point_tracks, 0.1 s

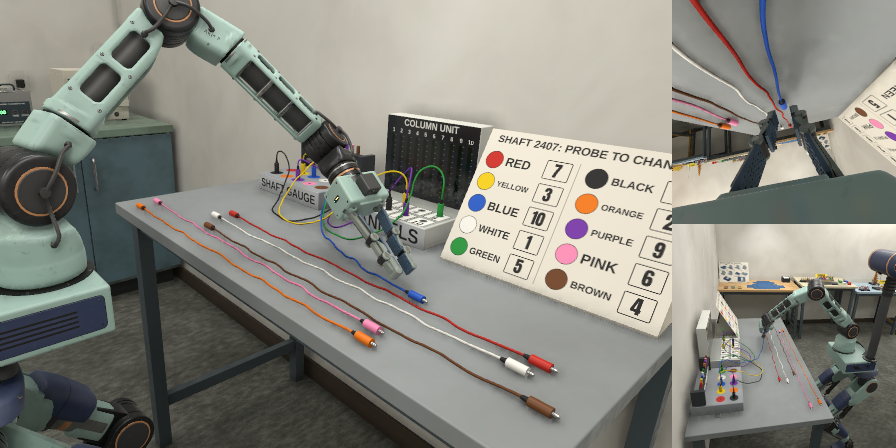R 110 70 882, 47 81 -35, 77 -18 61, 24. Base. Camera 402, 3 -94 -33
0: (363.9, 208.1, 0.924)
1: (388.9, 265.8, 0.869)
2: (406.2, 260.0, 0.895)
base: (0.000, 0.000, 0.000)

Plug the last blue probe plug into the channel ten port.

0: (372.2, 218.1, 0.915)
1: (397.7, 277.1, 0.860)
2: (415.1, 271.0, 0.886)
